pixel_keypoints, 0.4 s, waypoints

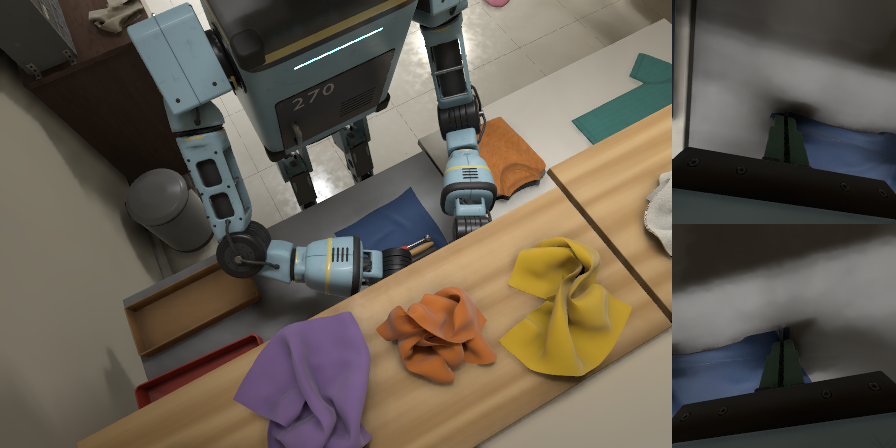R 152 200 1022, 14 52 84, -88 46 -13, 3. L 314 124 1043, 15 50 85, -88 46 -12, 3. Base. Camera 1045, -6 -37 -93

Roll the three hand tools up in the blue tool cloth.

R558586493564611493554621492 L627534493617572492627564493 B500500500
